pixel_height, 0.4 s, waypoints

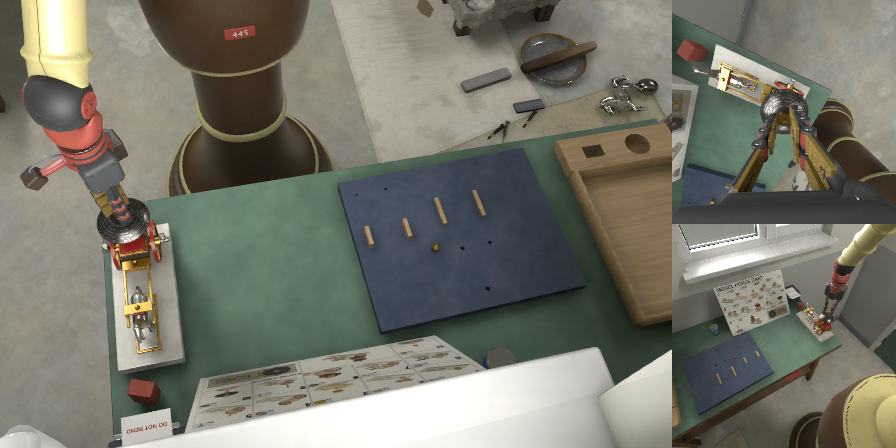R -318 931 531, 1 100 1, -63 0 78, 19. Camera 1126, 3 88 48, 100 -4 0

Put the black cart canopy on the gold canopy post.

R117208196500500500513
